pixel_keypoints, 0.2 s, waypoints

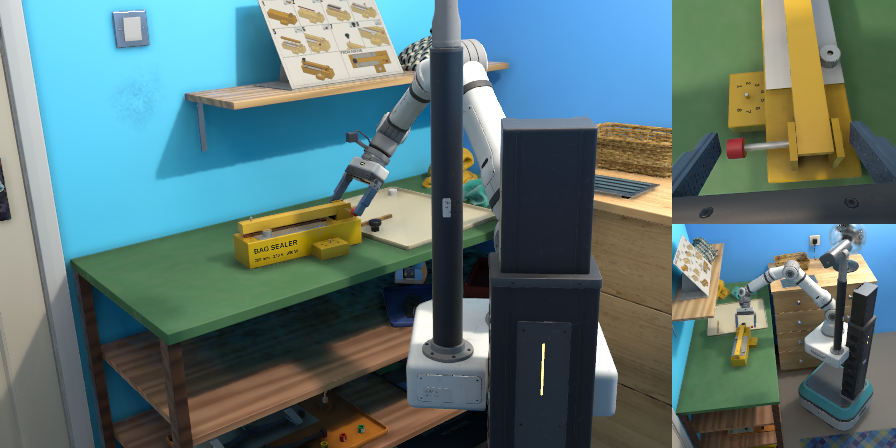R 26 -47 1883, -52 85 -7, -50 -23 84, 110. Base. Camera 624, -5 -95 -30

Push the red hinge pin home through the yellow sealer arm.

R535411501524481501497464501
